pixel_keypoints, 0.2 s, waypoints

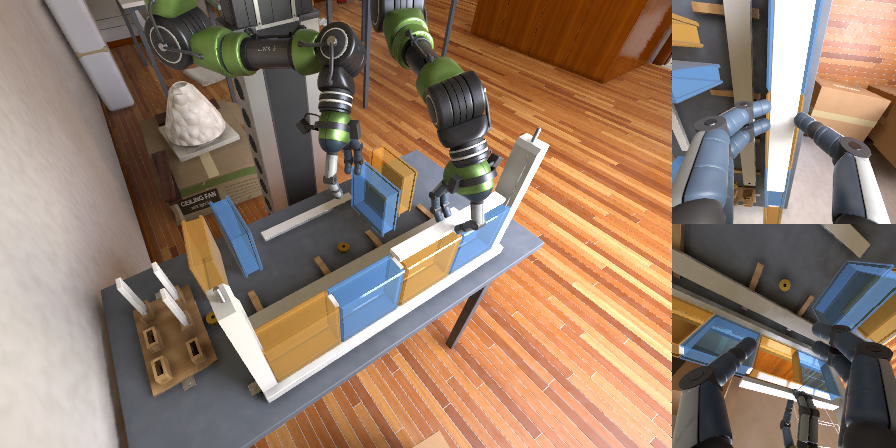R 19 -91 697, 17 71 69, 39 -69 61, 61, tips 0 -40 145, 12 39 147, -12 39 146. L 231 -6 671, 2 65 76, 54 63 -56, 24, tips 0 20 144, 12 -22 146, -12 -22 146. Base. Camera 706, -3 -67 -74

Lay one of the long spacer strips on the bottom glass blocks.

R499354500500453497515414503t500500500i500500500m500500500 L631426501620502507609488494t500488496i500510497m500511496 B500500500
